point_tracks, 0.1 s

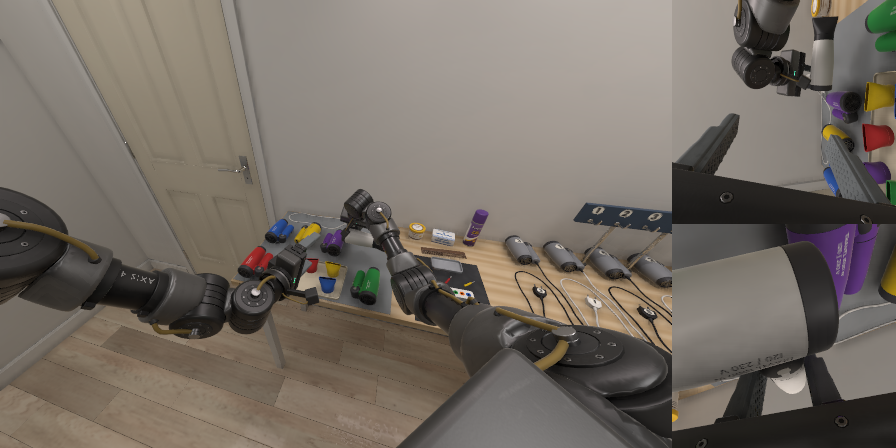R 76 11 912, 2 36 93, -95 -28 12, 34. L -65 70 577, 43 -38 82, -28 80 52, 86. Camera 643, 0 -81 -58
0: (355.8, 213.9, 0.800)
1: (360.1, 227.4, 0.908)
2: (347.4, 223.8, 0.915)
10: (280.4, 277.4, 0.479)
11: (305.3, 264.7, 0.605)
12: (314.3, 234.3, 0.550)

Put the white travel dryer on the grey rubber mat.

0: (361.4, 222.7, 0.829)
1: (360.2, 234.3, 0.939)
2: (355.5, 233.2, 0.940)
10: (280.2, 277.4, 0.479)
11: (305.2, 264.7, 0.605)
12: (314.1, 234.3, 0.549)
